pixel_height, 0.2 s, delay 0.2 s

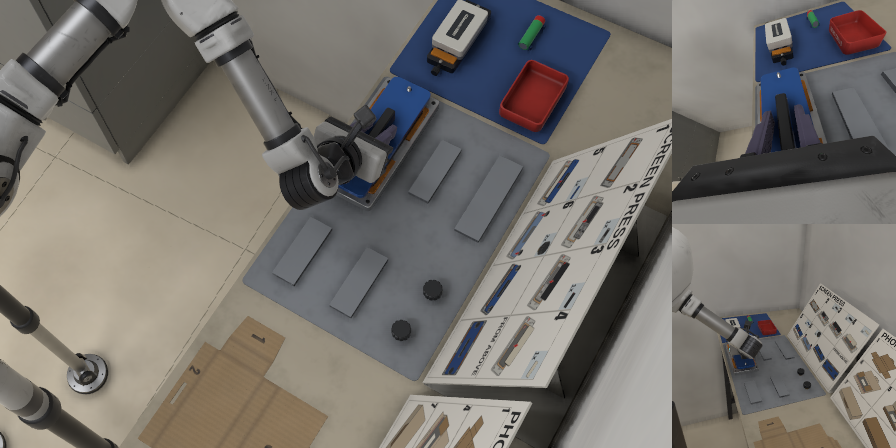R -3 1228 754, 44 54 71, 85 0 -53, 30. Base. Camera 1278, -5 90 43, 100 6 0

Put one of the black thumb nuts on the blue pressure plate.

R378126054499499501506 B500500500
